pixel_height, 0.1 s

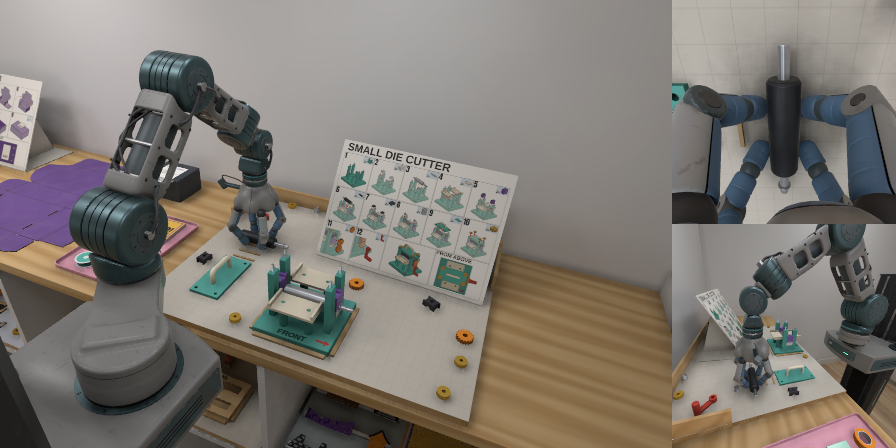R -173 673 1017, 0 100 0, 92 0 38, 47, tips 0 -33 157, 33 0 157, 0 33 157, -32 0 158. Base. Camera 711, 2 52 85, 100 -5 0

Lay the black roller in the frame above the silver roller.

R257236038500500500480t500525489i464500481m500465481r535500481 B500500500
